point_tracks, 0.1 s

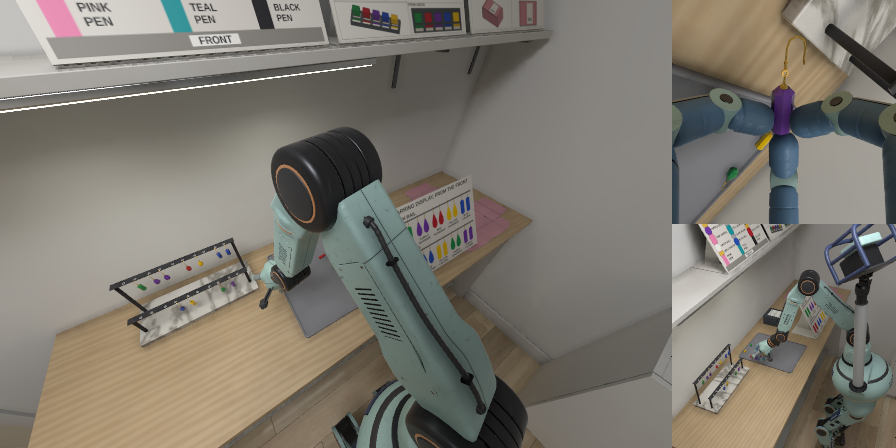R -229 179 768, -47 25 85, -54 -84 -6, 10, tips 0 -15 133, 10 7 133, -10 6 133. Base. Camera 739, 0 -72 -70
0: (277.0, 273.3, 0.666)
1: (270.8, 278.9, 0.769)
2: (265.8, 271.6, 0.767)
3: (0.000, -0.015, 0.133)
4: (0.010, 0.007, 0.133)
5: (-0.010, 0.006, 0.133)
base: (0.000, 0.000, 0.000)

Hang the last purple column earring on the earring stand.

0: (275.8, 277.1, 0.660)
1: (266.5, 281.2, 0.760)
2: (264.6, 272.8, 0.762)
3: (0.000, -0.014, 0.132)
4: (0.010, 0.005, 0.132)
